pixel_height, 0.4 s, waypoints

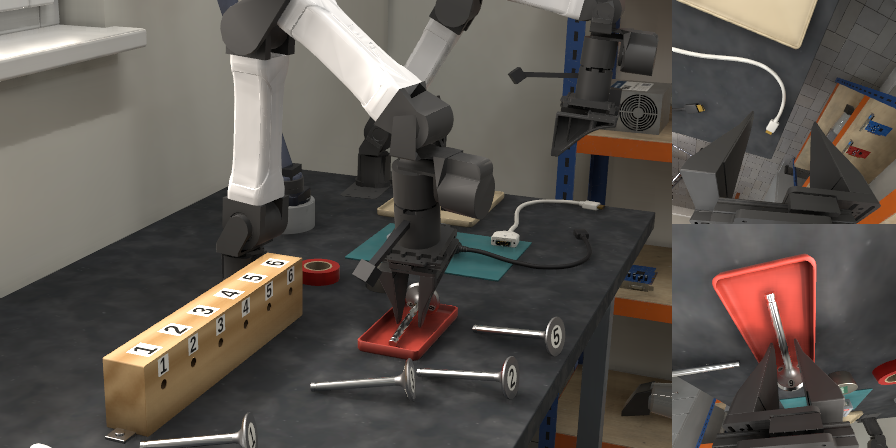R 97 535 1317, 8 97 21, -92 -1 39, 26. L 390 453 1907, -9 100 -2, 28 5 96, 75. Camera 557, 0 30 95, 100 -1 0

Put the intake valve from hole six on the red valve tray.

R402308029503499504500 L556145104
